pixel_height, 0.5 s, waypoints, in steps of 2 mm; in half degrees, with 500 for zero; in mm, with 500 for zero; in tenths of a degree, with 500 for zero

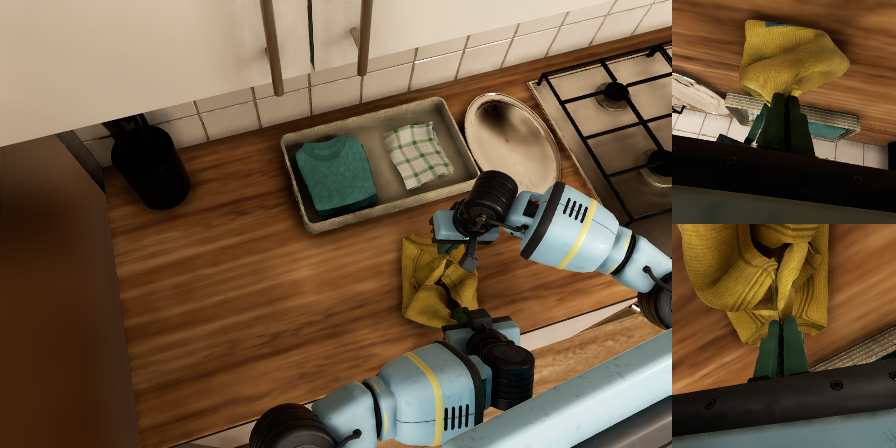R 219 947 389, -16 99 0, -99 -16 -4, 3. L 228 901 242, -6 78 62, -99 5 -14, 2. Base. Camera 1944, 0 91 42, 100 -1 0

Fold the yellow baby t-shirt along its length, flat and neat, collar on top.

R453257517499508526497 L459334513495503488498 B500500500
